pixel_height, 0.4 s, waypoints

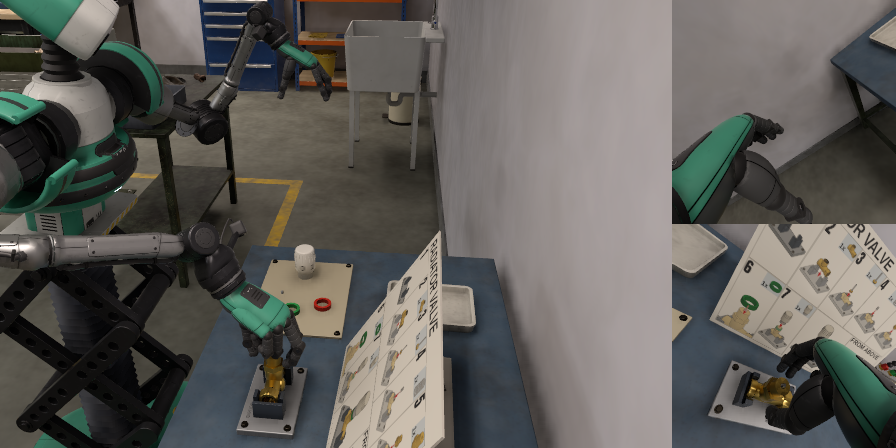R -106 631 722, -1 100 0, 95 1 -30, 45, tips 15 17 124, 24 76 125, 6 77 125, -10 40 66, -22 40 59. L -84 427 1469, 0 100 0, -99 0 11, 96, tips 15 12 123, 21 -106 124, 4 -106 125, -13 -107 122, -28 -104 102. Base. Camera 726, 0 48 88, 100 0 0

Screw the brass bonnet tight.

R271360081501495499498t500503500i500498500m500498500r500500500l500500500 L303095299 B500500500
